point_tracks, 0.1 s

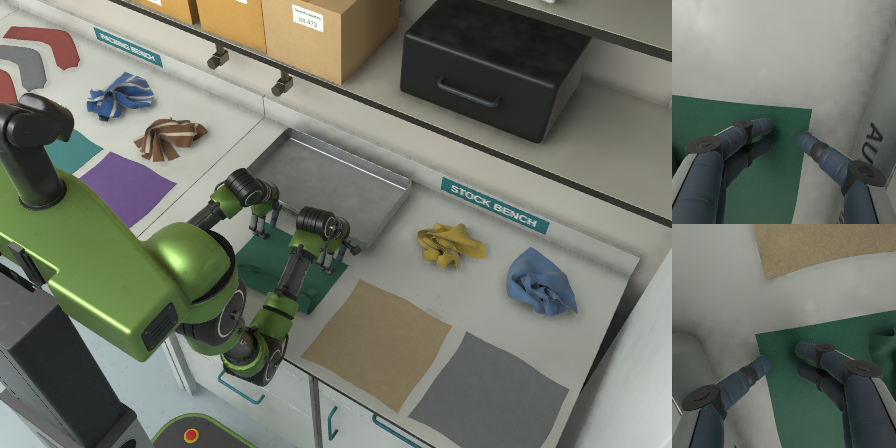R -4 103 1752, 0 65 76, -61 60 -52, 24, tips 0 -21 145, 12 20 146, -12 20 146. L -189 11 1831, 0 65 76, 54 -64 55, 24, tips 0 21 145, 12 -20 147, -12 -20 147. Base. Camera 1437, -1 -64 -77
0: (333.5, 232.7, 1.661)
1: (338.5, 256.5, 1.764)
2: (328.4, 266.9, 1.741)
3: (0.000, -0.021, 0.145)
4: (0.012, 0.020, 0.146)
5: (-0.012, 0.020, 0.146)
10: (263.6, 197.5, 1.740)
11: (271.8, 221.8, 1.844)
12: (262.4, 231.9, 1.819)
13: (0.000, 0.021, 0.145)
14: (0.012, -0.020, 0.147)
15: (-0.012, -0.020, 0.147)
base: (0.000, 0.000, 0.000)

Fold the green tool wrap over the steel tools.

0: (333.7, 233.7, 1.664)
1: (338.8, 257.4, 1.766)
2: (328.6, 267.9, 1.743)
10: (263.8, 197.7, 1.744)
11: (271.8, 222.2, 1.846)
12: (262.3, 232.3, 1.822)
13: (0.000, 0.022, 0.145)
